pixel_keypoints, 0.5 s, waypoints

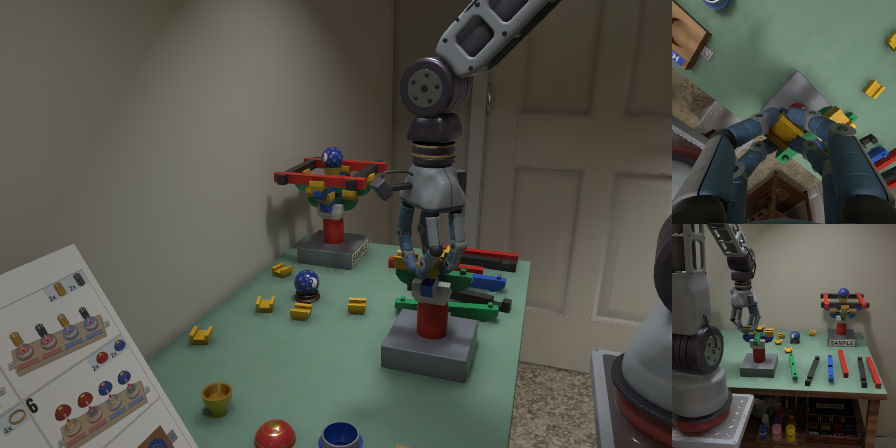R 135 59 791, 2 95 31, -40 -28 87, 6, tips 19 -11 146, 18 11 146, -18 11 146, -18 -11 146. Base. Camera 1263, -2 -95 -32

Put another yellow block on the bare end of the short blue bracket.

R594450502595573506587566500t499510495i501485493m502484493r502516493 B500500500
